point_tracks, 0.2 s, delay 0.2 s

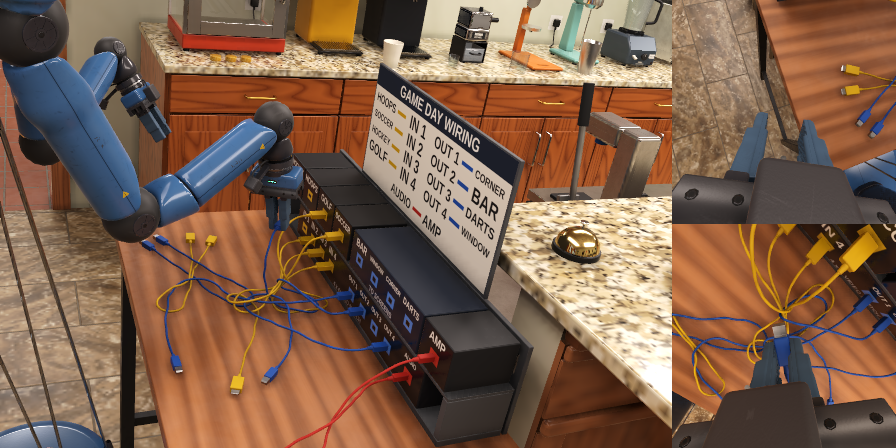R -116 -4 1499, 0 84 54, 96 14 -22, 14. L -433 -225 1825, 47 82 32, -10 41 -91, 34. Base. Camera 1662, 14 -89 -44
0: (275.4, 169.0, 1.435)
1: (270.3, 219.8, 1.503)
2: (286.0, 222.1, 1.496)
10: (133.6, 89.8, 1.786)
11: (157.1, 135.6, 1.801)
12: (163.9, 129.2, 1.849)
base: (0.000, 0.000, 0.000)

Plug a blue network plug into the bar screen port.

0: (294.9, 174.2, 1.421)
1: (292.2, 225.9, 1.488)
2: (300.3, 228.7, 1.478)
10: (133.6, 89.8, 1.786)
11: (157.1, 135.7, 1.800)
12: (163.9, 129.2, 1.849)
